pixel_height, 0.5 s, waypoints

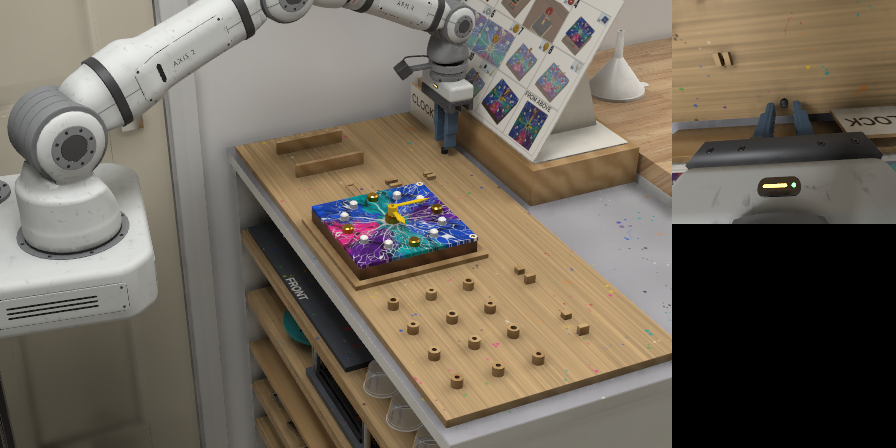R 181 906 1850, -1 100 -1, -39 1 92, 25. Base. Camera 952, -1 51 86, 100 2 0

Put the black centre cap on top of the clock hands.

R444145028500500500500 B500500500
